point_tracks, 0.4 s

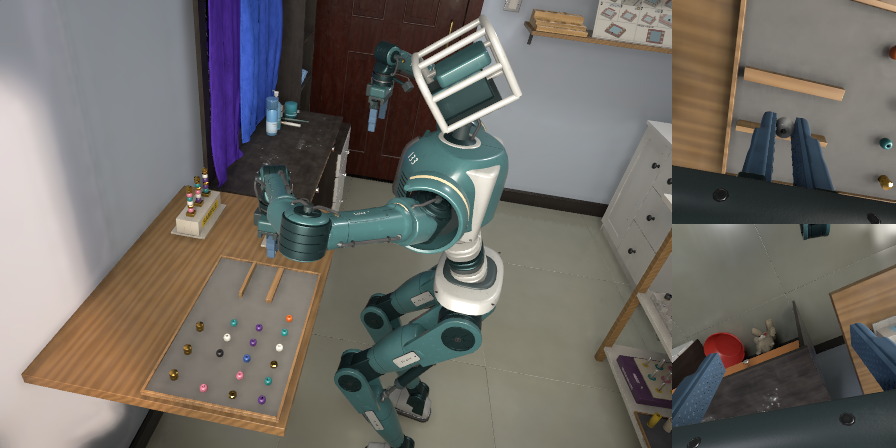R 130 -326 1521, -9 82 56, -34 51 -79, 110. L -162 66 1228, -9 82 56, -16 54 -82, 15. Base. Camera 883, 10 -82 -57
0: (381.7, 82.4, 1.453)
1: (381.5, 113.2, 1.572)
2: (370.2, 127.0, 1.469)
10: (272.4, 209.6, 1.161)
11: (269.7, 253.2, 1.214)
12: (273.4, 245.1, 1.242)
base: (0.000, 0.000, 0.000)

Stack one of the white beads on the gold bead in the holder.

0: (381.8, 82.4, 1.453)
1: (381.5, 113.1, 1.572)
2: (370.3, 126.9, 1.469)
10: (278.2, 175.4, 1.211)
11: (275.5, 218.4, 1.265)
12: (278.6, 212.0, 1.292)
